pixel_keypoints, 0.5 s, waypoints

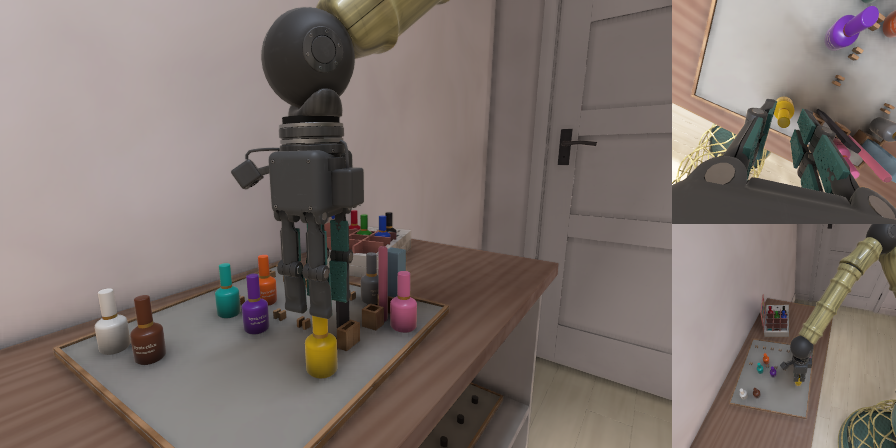R -19 71 390, 3 98 21, 45 -20 87, 31. Camera 256, -3 -98 -21

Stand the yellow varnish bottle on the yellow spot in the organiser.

R477451506470629508492601507
